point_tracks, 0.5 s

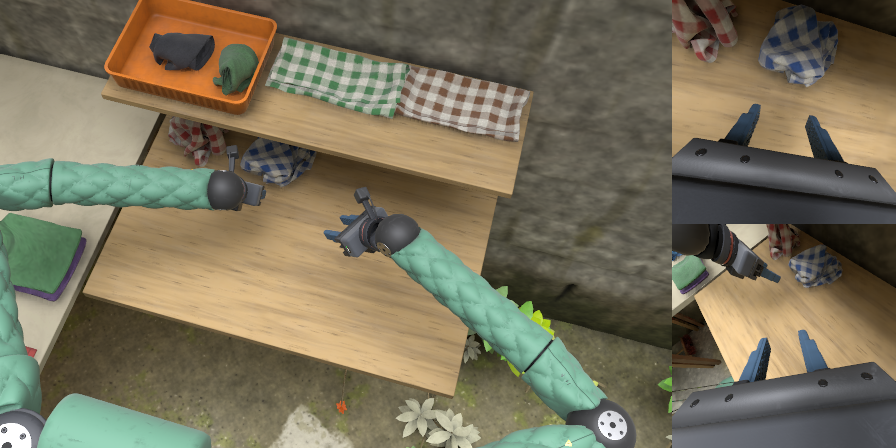R 4 7 1664, -56 -8 83, 68 -62 40, 40. L -210 -80 1839, 14 -4 99, 96 24 -12, 64. Base. Camera 1705, 1 -46 -89
0: (369.9, 231.5, 1.565)
1: (327.2, 235.2, 1.652)
2: (346.3, 217.9, 1.676)
10: (233.1, 189.3, 1.720)
11: (263.4, 193.5, 1.834)
12: (229.8, 185.2, 1.844)
base: (0.000, 0.000, 0.000)

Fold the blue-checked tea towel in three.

0: (370.3, 231.5, 1.565)
1: (327.5, 235.2, 1.652)
2: (346.6, 217.9, 1.676)
10: (251.8, 186.7, 1.778)
11: (282.0, 187.8, 1.891)
12: (247.0, 179.0, 1.901)
